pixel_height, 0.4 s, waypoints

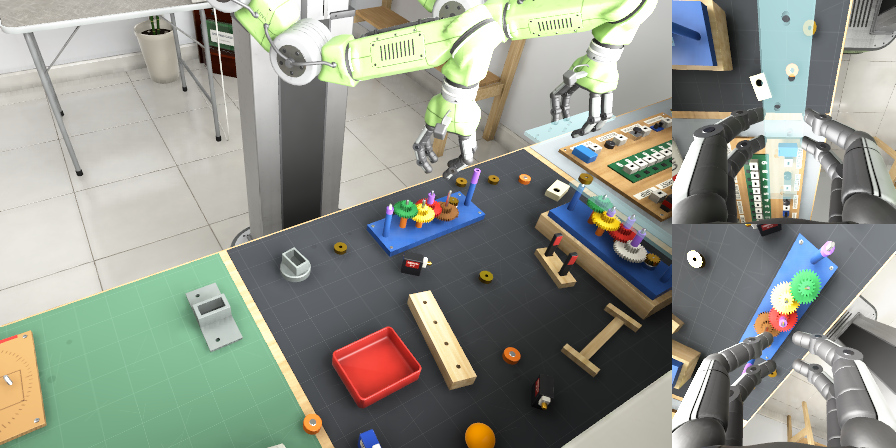R 232 552 761, 1 100 3, -90 0 43, 20, tips 19 -19 146, 18 17 146, -18 18 146, -18 -17 146. L 539 539 914, 0 100 0, -49 0 87, 38, tips 19 26 146, 18 -27 146, -18 -27 146, -18 26 145. Base. Camera 688, 4 69 73, 100 -6 0

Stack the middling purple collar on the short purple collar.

R438169122500499500501t500500500i500502501m500502500r500499500 L571123148500500500485t500478492i500535485m500535485r500467486 B500500500
